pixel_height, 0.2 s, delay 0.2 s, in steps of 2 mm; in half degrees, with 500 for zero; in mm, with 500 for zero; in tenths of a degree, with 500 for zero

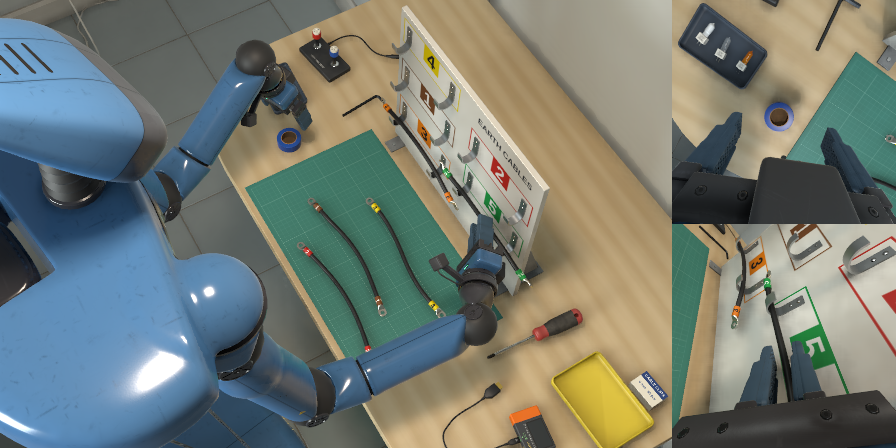R 239 1622 933, 13 18 98, 36 -92 12, 20. L -137 1667 1243, 19 96 19, 77 -3 -64, 94. Base. Camera 2544, -2 86 50, 100 2 0

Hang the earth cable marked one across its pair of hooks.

R474228462500500500500 B500500500
